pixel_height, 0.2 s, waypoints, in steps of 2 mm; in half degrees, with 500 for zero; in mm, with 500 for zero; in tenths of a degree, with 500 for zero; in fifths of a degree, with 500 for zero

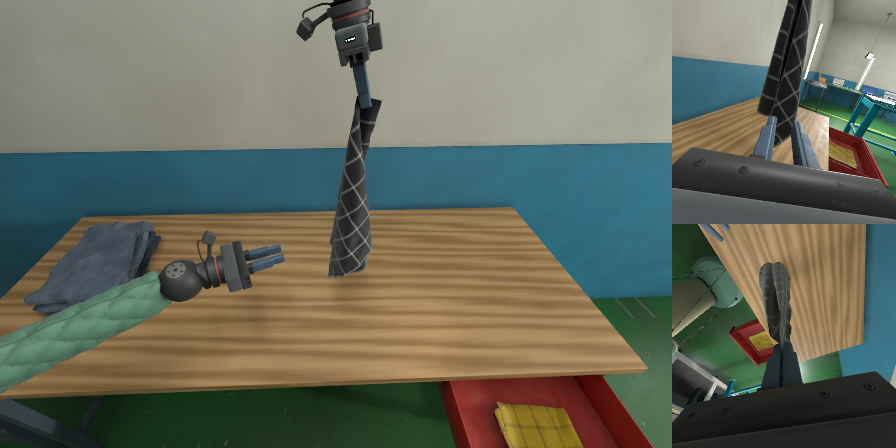R 56 172 561, 25 97 -5, 13 1 99, 2. L -138 494 465, 92 3 40, 40 0 -92, 22. Base. Head 0 40. Camera 1603, 0 65 76, 100 0 0

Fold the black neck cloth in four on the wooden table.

R364099716499518498498 L276253555 B500500500
